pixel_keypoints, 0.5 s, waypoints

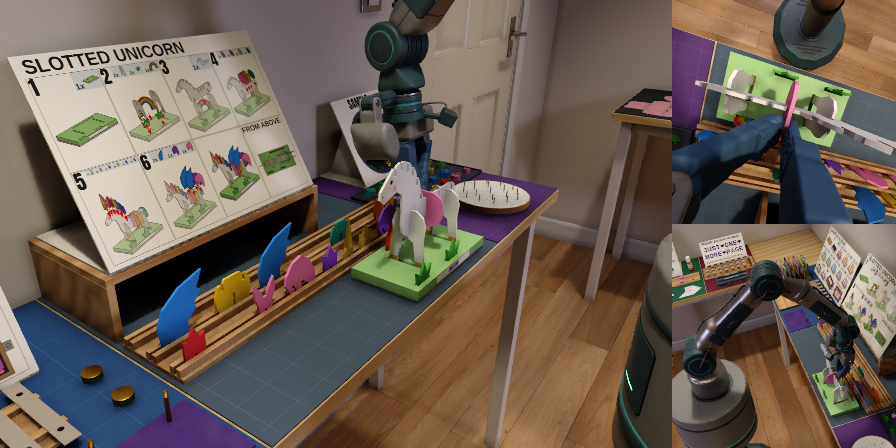R 127 -43 952, 13 94 30, -60 32 -73, 3. Base. Camera 471, 0 -91 -41

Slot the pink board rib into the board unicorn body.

R566358501577460503570468499 B500500500
